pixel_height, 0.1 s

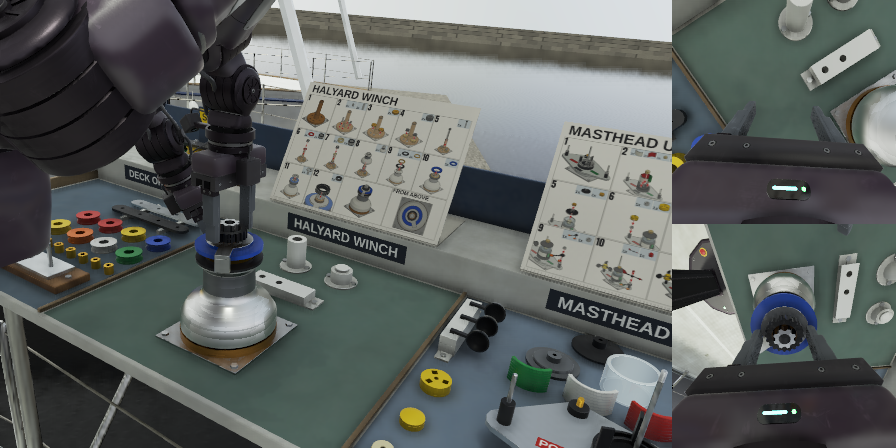R -137 313 748, 0 100 0, 53 0 85, 63. L -210 418 950, 39 91 17, 39 1 -92, 80. Base. Camera 501, 3 37 93, 100 -8 0

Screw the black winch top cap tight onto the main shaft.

R230226189500501500478 L210234083 B500500500
